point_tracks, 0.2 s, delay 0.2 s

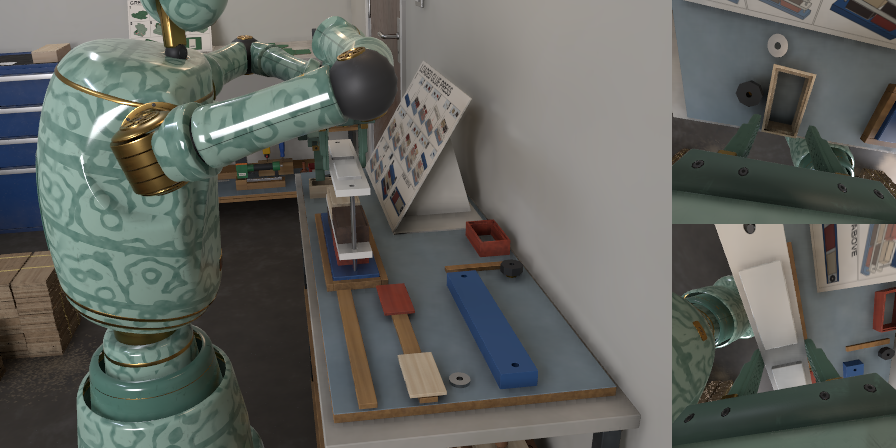R 15 -113 1232, 4 92 39, 99 -8 7, 55. L -37 -124 1563, 5 92 40, 5 39 -92, 63. Base. Camera 572, -5 -92 -39
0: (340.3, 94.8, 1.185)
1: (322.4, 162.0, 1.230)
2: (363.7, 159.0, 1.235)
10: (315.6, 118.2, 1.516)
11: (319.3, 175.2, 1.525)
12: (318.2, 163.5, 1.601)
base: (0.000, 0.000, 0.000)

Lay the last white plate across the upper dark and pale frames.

0: (340.8, 98.9, 1.188)
1: (325.9, 165.5, 1.233)
2: (360.9, 163.0, 1.237)
